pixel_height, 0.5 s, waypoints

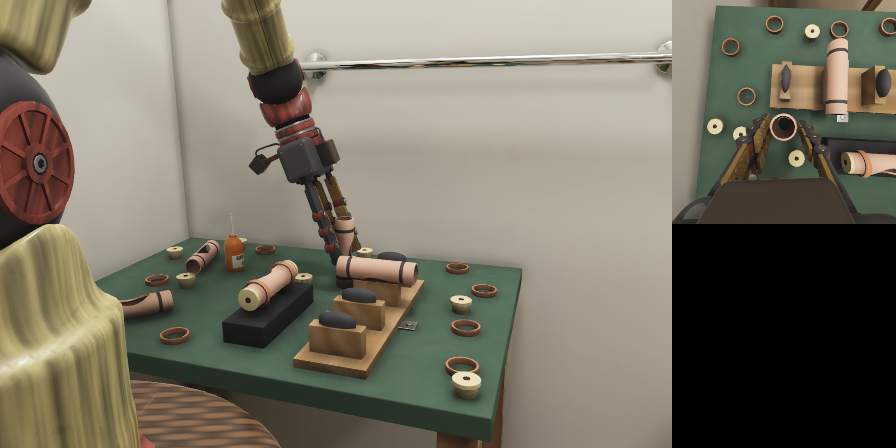R 0 270 876, 33 94 -9, -27 0 -96, 44. Camera 336, -1 26 97, 100 2 0

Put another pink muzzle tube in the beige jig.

R338248062487501452500
